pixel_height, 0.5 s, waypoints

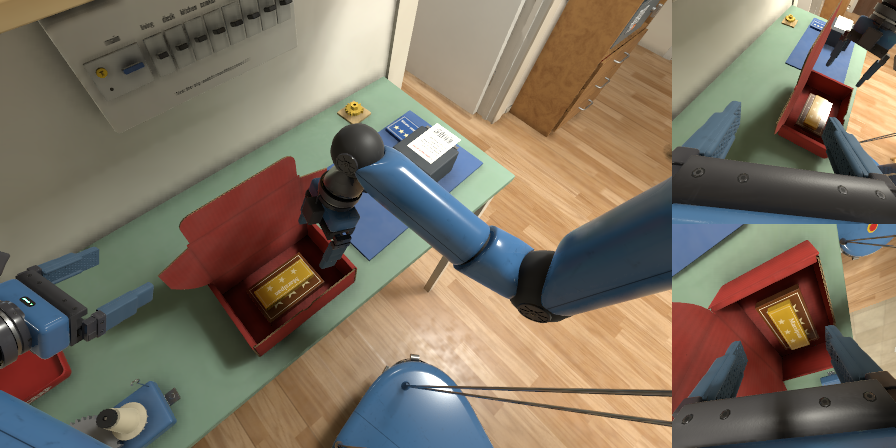R -28 615 325, -28 95 -13, 42 0 -91, 90. L -299 486 197, 42 57 71, 86 0 -51, 94. Base. Camera 770, 1 86 50, 100 -1 0

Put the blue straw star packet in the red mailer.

R383170192500564500500 L114275284 B500500500
